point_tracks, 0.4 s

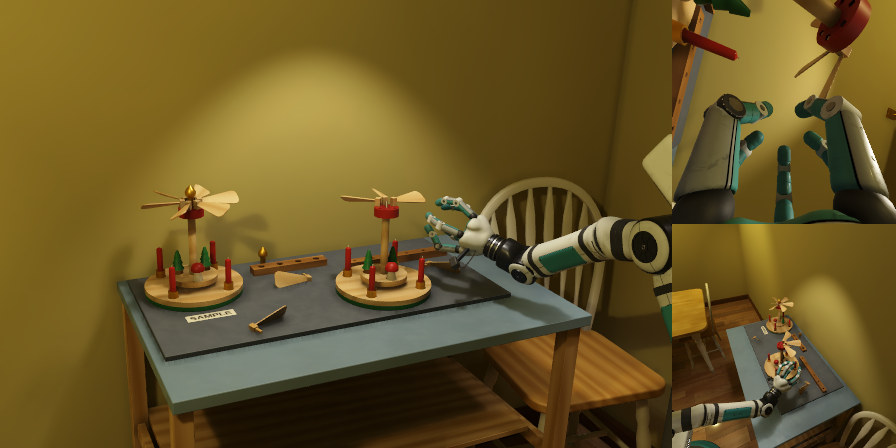R 247 -19 1882, -76 -45 47, 50 -87 -3, 54, tips 0 -35 147, 33 -10 146, 20 28 146, -21 28 146, -34 -11 146. Base. Camera 772, 2 -95 -33
0: (478.2, 237.9, 1.826)
1: (428.8, 228.3, 1.883)
2: (444.0, 202.0, 1.881)
3: (0.000, -0.035, 0.147)
4: (0.033, -0.010, 0.146)
5: (0.020, 0.028, 0.146)
6: (-0.021, 0.028, 0.146)
7: (-0.034, -0.011, 0.146)
base: (0.000, 0.000, 0.000)

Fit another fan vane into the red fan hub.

0: (474.4, 236.1, 1.809)
1: (433.3, 244.7, 1.899)
2: (447.0, 220.1, 1.919)
3: (0.000, -0.035, 0.146)
4: (0.032, -0.010, 0.146)
6: (-0.021, 0.029, 0.146)
